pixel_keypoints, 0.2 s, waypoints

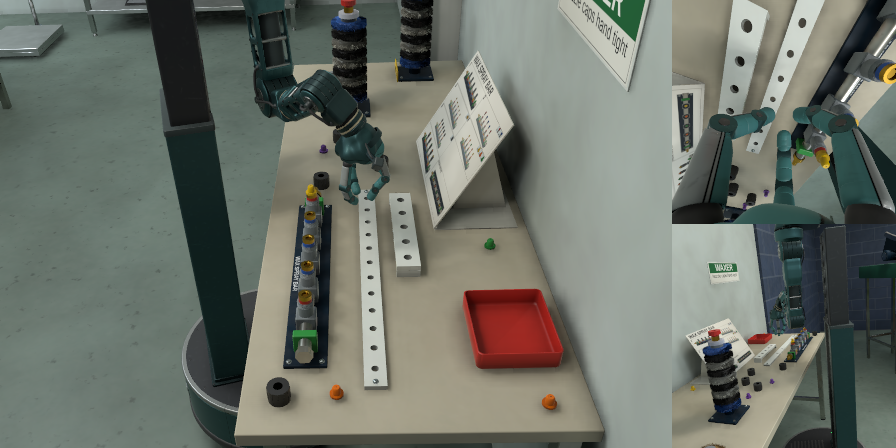R 52 -65 1389, 4 81 58, -99 -5 15, 26, tips 0 -21 153, 18 11 153, -19 11 153. Base. Camera 895, -3 -81 -58

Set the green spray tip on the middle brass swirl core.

R553394493566468492542467493t500501500i500500500m500500500 B500500500
